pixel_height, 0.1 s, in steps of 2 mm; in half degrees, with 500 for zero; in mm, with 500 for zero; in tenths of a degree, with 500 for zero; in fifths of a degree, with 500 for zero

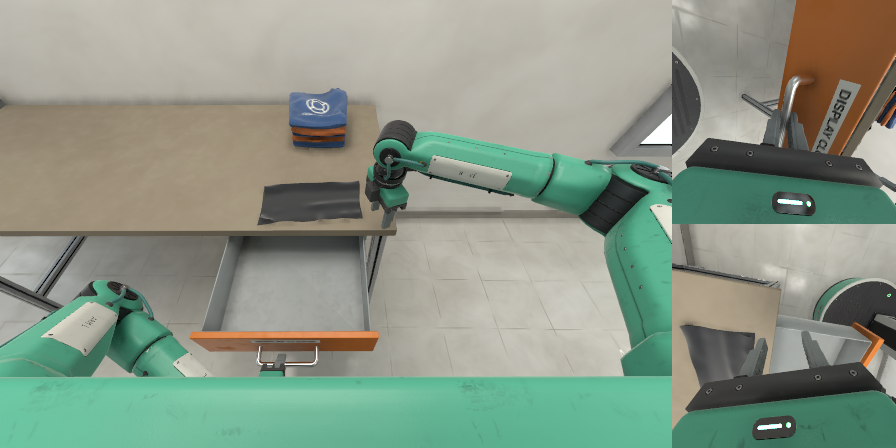R 112 522 435, 0 100 0, 34 0 -94, 51. L -130 716 135, -1 67 75, -1 -75 67, 12. Base. Head 0 52. Camera 1408, 0 79 61, 100 0 0

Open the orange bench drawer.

R380214443500500500500 L281365346500500500488 B500500500
